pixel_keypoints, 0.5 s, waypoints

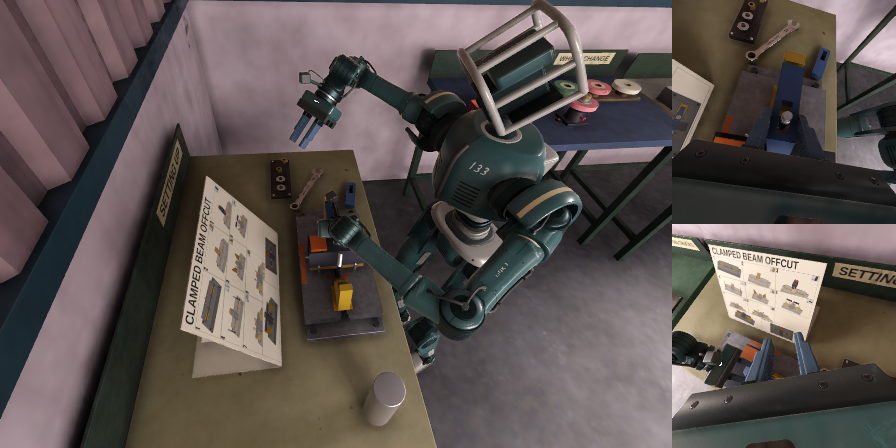R -98 -220 897, -56 81 17, -67 -57 47, 29. L -5 1 1004, -13 -8 99, 99 -7 13, 34. Base. Camera 896, 5 -66 -75

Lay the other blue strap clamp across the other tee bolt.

R485319520471386512453368523 L504503488509496491486498489 B500500500
